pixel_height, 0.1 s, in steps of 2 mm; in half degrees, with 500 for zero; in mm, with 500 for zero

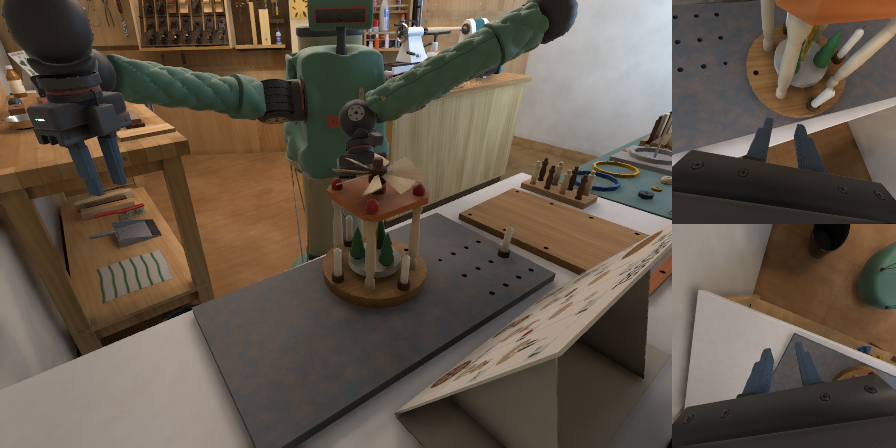R -350 217 514, 0 100 0, 33 0 94, 31. L 62 391 751, 8 82 -57, -99 0 -13, 31. Camera 1287, -1 50 87, 100 2 0

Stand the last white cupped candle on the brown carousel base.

R106181535 L391201450501507500500
